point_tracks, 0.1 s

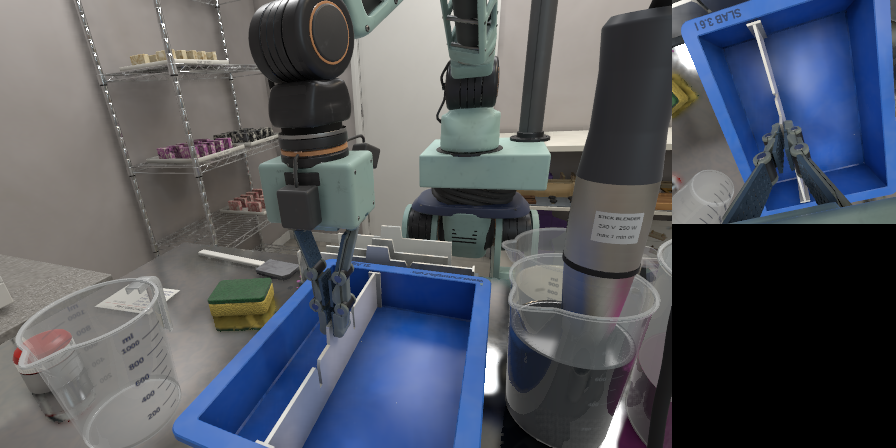R -2 105 398, 10 92 37, 91 7 -41, 3. Base. Camera 334, -9 -92 -37
0: (321.7, 216.8, 0.353)
1: (324.2, 313.2, 0.402)
2: (342.6, 316.8, 0.393)
base: (0.000, 0.000, 0.000)

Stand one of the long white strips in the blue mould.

0: (321.5, 216.9, 0.353)
1: (318.3, 312.1, 0.406)
2: (348.8, 318.0, 0.390)
